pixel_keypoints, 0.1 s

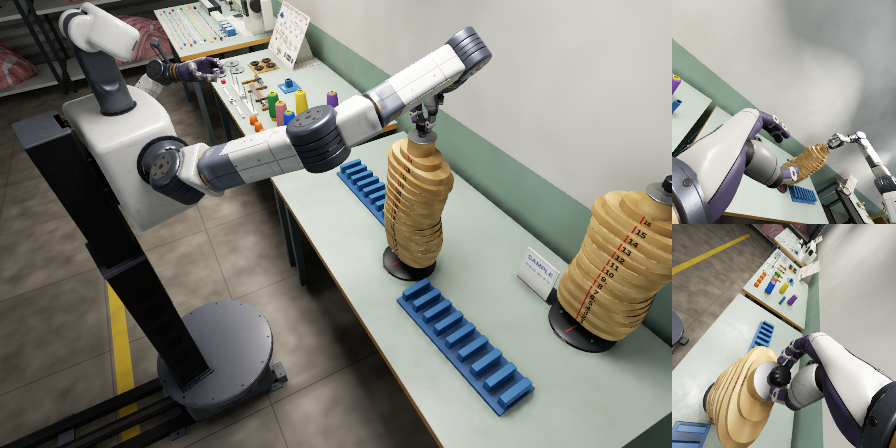R 207 -242 961, 5 72 69, -32 -65 69, 36, tips 15 21 124, 24 72 125, 6 72 125, -10 40 66, -21 39 60. L -398 -488 1302, 65 49 -58, -75 54 -38, 44, tips 15 -17 125, 23 -76 126, 6 -77 125, -10 -40 66, -21 -39 59. Base. Camera 998, -6 -72 -69

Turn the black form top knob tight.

R591273502591356499579338504t500500500i500500500r500500500l500500500 L360258500367280499386266502t500500500i500500500m500500500r500500500l501500499 B500500500
